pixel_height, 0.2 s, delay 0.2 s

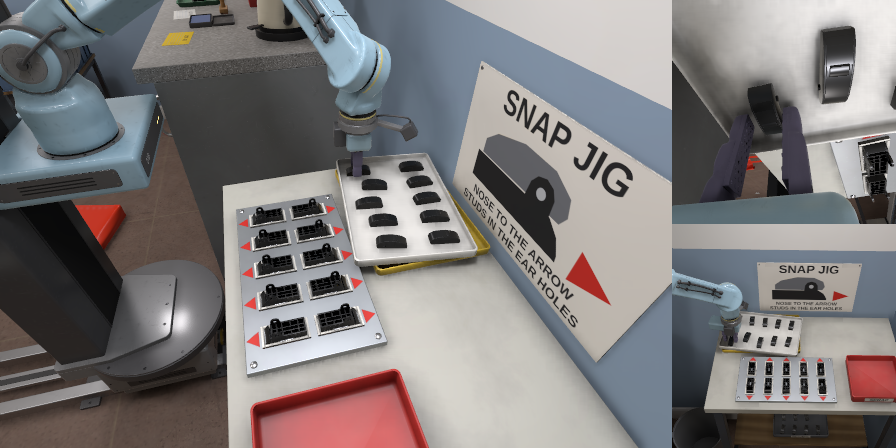R 32 403 597, 0 100 0, 8 0 -100, 26. Camera 442, -1 68 74, 100 2 0

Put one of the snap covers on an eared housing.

R356169035500500500474
